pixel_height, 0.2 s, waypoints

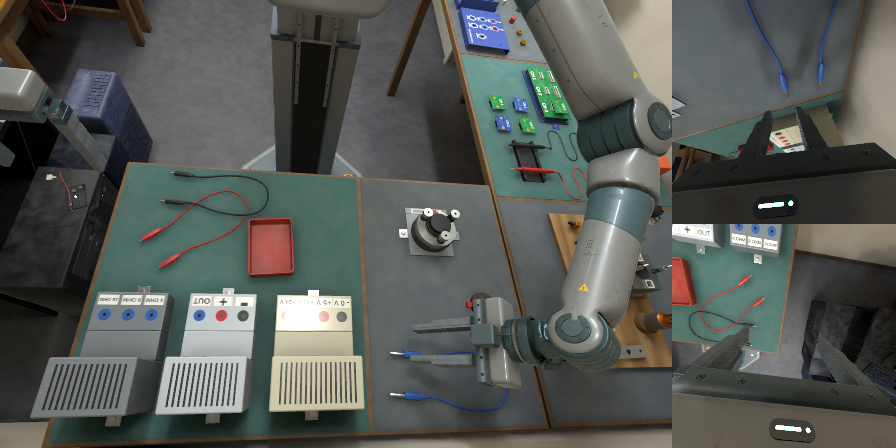R -394 510 332, 0 100 0, -100 0 -1, 128. L 249 640 71, -58 81 5, -16 -5 -99, 44. Base. Camera 722, 13 89 43, 99 -14 0

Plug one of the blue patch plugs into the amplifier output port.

R051159212500500500500 L423350053507490504500 B500500500
